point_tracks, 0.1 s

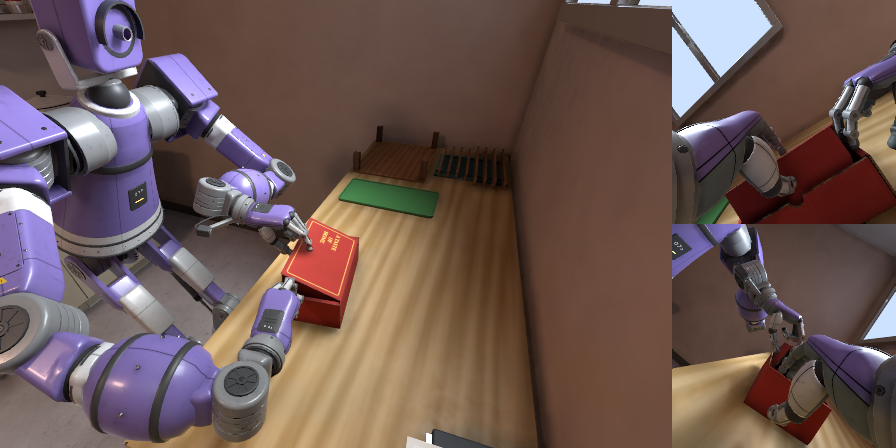R -97 169 598, 13 25 96, 11 -96 24, 50, tips 15 14 125, 23 79 126, 6 79 125, -10 40 66. L -80 58 673, 56 74 38, -80 35 49, 20, tips 13 -22 124, 15 -70 125, 6 -44 72, -10 -40 64. Base. Camera 1372, -2 -81 -59
0: (263.5, 310.4, 0.483)
1: (282.5, 327.8, 0.589)
2: (287.8, 291.0, 0.606)
3: (0.015, 0.014, 0.125)
4: (0.023, 0.079, 0.126)
5: (0.006, 0.079, 0.125)
6: (-0.010, 0.040, 0.066)
10: (263.6, 207.9, 0.628)
11: (292.3, 251.9, 0.683)
12: (305.6, 246.3, 0.663)
13: (0.013, -0.022, 0.124)
14: (0.015, -0.070, 0.125)
15: (0.006, -0.044, 0.072)
16: (-0.010, -0.040, 0.064)
base: (0.000, 0.000, 0.000)

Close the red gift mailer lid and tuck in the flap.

0: (262.3, 308.2, 0.478)
1: (280.9, 325.6, 0.584)
2: (286.1, 293.4, 0.600)
4: (0.023, 0.078, 0.125)
5: (0.006, 0.061, 0.122)
10: (267.5, 208.9, 0.626)
11: (291.3, 253.9, 0.686)
12: (307.7, 248.6, 0.665)
13: (0.017, -0.016, 0.125)
14: (0.015, -0.076, 0.126)
15: (0.006, -0.044, 0.073)
16: (-0.010, -0.040, 0.066)
